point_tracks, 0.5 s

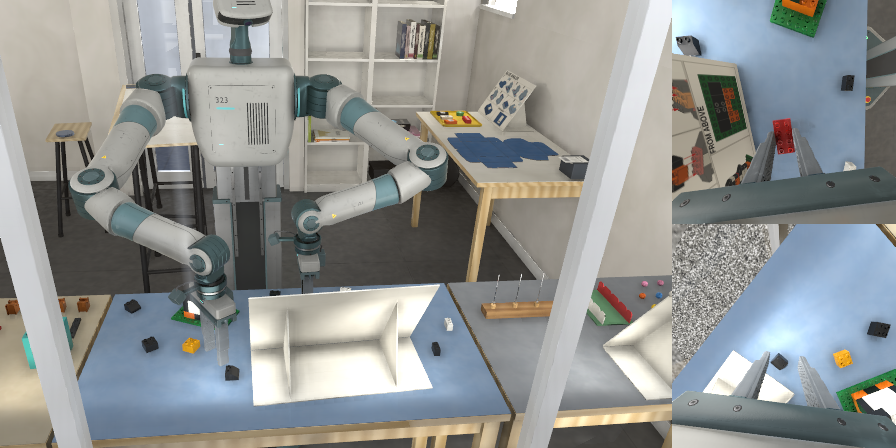R -276 295 1275, -3 89 46, -63 -37 68, 52. L -77 213 1471, -3 89 45, -16 -45 88, 31. Base. Camera 934, 3 -89 -45
0: (211.9, 308.4, 1.221)
1: (223.1, 359.5, 1.251)
2: (207.9, 342.9, 1.300)
10: (306.3, 264.2, 1.417)
11: (304.9, 297.5, 1.494)
12: (307.0, 308.6, 1.449)
base: (0.000, 0.000, 0.000)

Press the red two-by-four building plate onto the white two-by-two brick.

0: (211.6, 308.6, 1.220)
1: (222.9, 359.7, 1.251)
2: (207.7, 343.2, 1.300)
10: (254.7, 246.7, 1.406)
11: (256.7, 284.3, 1.469)
12: (255.5, 288.5, 1.451)
